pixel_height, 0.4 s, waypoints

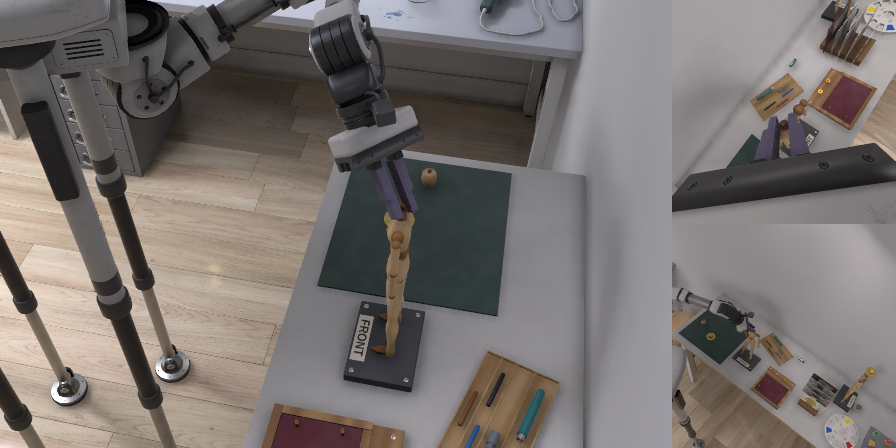R 81 753 715, 36 77 -53, -83 0 -56, 13. Base. Camera 1098, -1 74 67, 100 1 0

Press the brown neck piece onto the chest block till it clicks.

R401209339500500500487 B500500500
